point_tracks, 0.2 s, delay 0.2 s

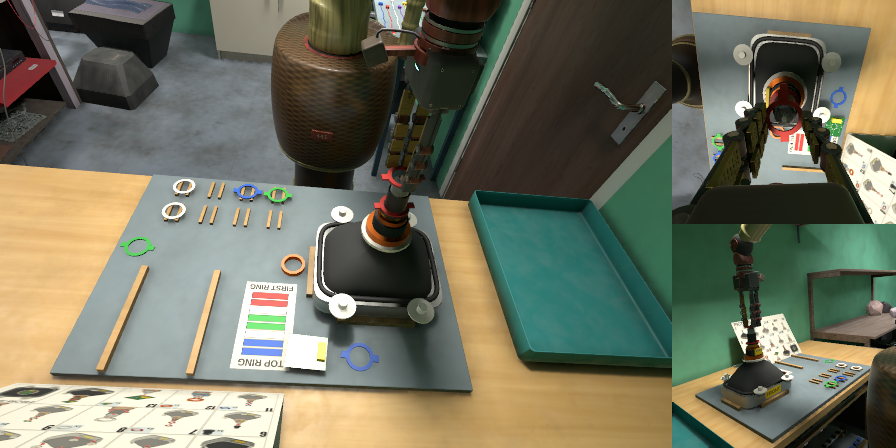R 104 -84 524, -10 65 76, 11 76 -64, 42. Base. Camera 1400, 10 -65 -75
0: (429.8, 91.3, 0.433)
1: (400.5, 153.1, 0.544)
2: (410.5, 181.0, 0.504)
base: (0.000, 0.000, 0.000)

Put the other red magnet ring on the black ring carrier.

0: (426.6, 102.3, 0.444)
1: (398.9, 162.3, 0.552)
2: (407.4, 186.7, 0.517)
